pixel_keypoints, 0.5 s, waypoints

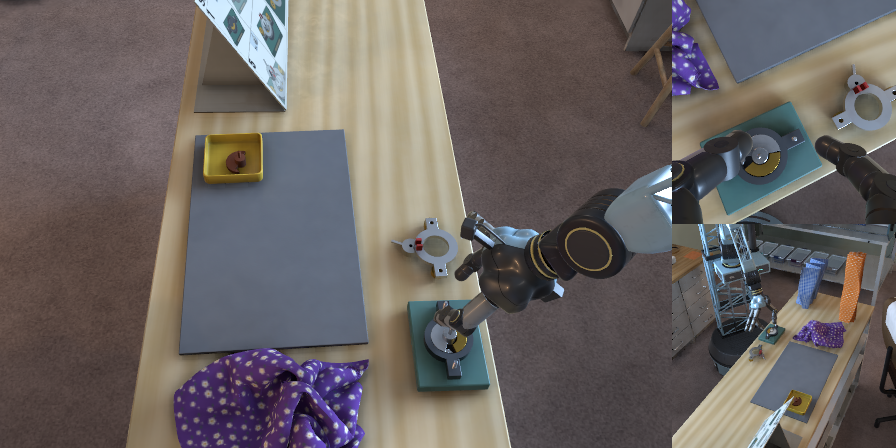R 180 103 976, -46 34 82, 44 -72 54, 60, tips 0 -42 176, 30 125 157, 0 40 178, -30 125 157. Camera 952, 2 -60 -80

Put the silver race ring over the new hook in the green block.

R609427638583519627613476618t500499500i500500500m500500500r500500500
